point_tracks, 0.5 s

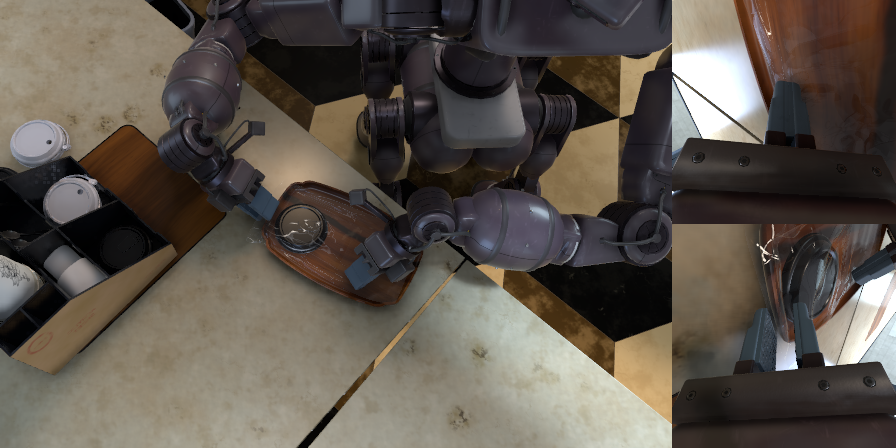R -125 -28 1052, 64 55 54, 66 -3 -75, 20. L 35 88 1024, -64 58 49, 57 -6 82, 0. Camera 1760, 6 -38 -92
0: (210.9, 165.2, 0.987)
1: (256.4, 207.4, 1.066)
2: (269.5, 206.3, 1.037)
10: (406.3, 234.2, 0.964)
11: (359.3, 274.5, 1.032)
12: (352.9, 276.1, 1.015)

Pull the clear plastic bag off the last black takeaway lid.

0: (207.7, 164.9, 0.983)
1: (256.7, 207.1, 1.056)
2: (263.4, 206.5, 1.041)
10: (406.2, 234.2, 0.964)
11: (359.2, 274.5, 1.032)
12: (352.8, 276.1, 1.015)
